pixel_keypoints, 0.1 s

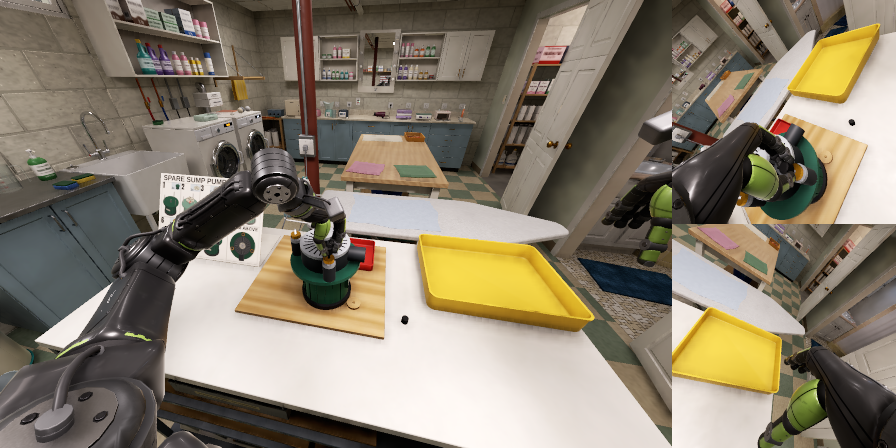R 470 20 360, 0 84 54, 50 -47 73, 96, tips 15 -12 123, 21 106 124, 4 106 125, -13 107 122, -28 104 102. L -15 55 500, -1 84 55, -64 41 -65, 8, tips 15 -34 124, 23 -56 125, 6 -59 125, -10 -40 60, -21 -39 54. Base. Camera 1423, 0 -84 -55

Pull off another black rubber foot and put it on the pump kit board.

R852407501 L492463499489538505495532494t502484495i498508497m500509496r500499498l500500499 B500500500
